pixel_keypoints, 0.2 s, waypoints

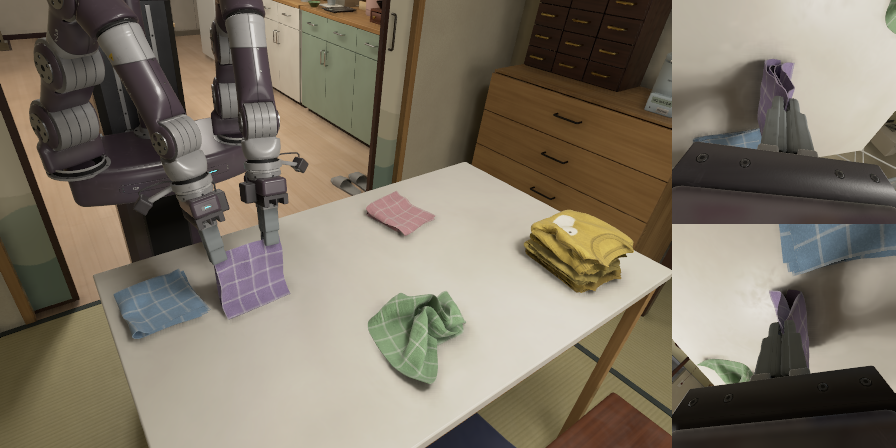R -220 57 841, 20 90 39, -53 -24 82, 4. L -129 27 891, 5 96 28, 53 22 -82, 5. Base. Camera 1420, 4 -83 -56

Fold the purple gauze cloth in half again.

R355465556376552558372543561 L418438560427525556421521560 B500500500
